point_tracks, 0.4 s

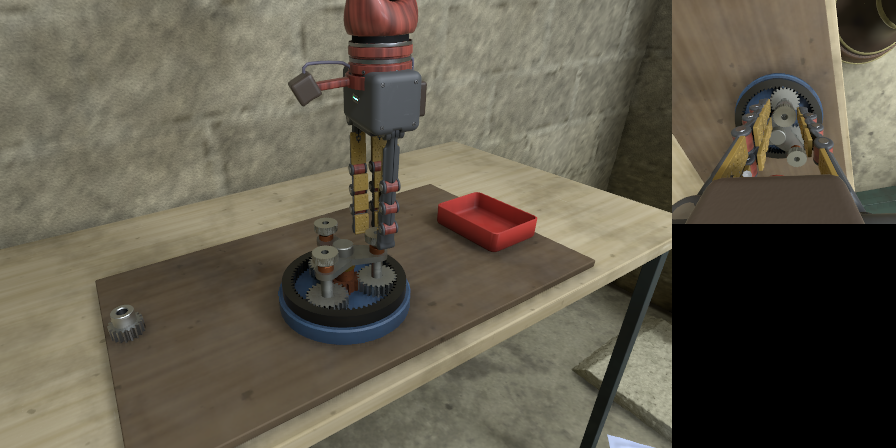R 50 0 524, 3 88 47, 32 44 -84, 34. Base. Camera 367, -3 -89 -46
0: (378.1, 123.7, 0.468)
1: (368.1, 213.2, 0.547)
2: (386.1, 232.9, 0.501)
base: (0.000, 0.000, 0.000)

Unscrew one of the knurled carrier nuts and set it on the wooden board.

0: (377.6, 123.2, 0.468)
1: (369.5, 214.7, 0.543)
2: (383.8, 230.4, 0.506)
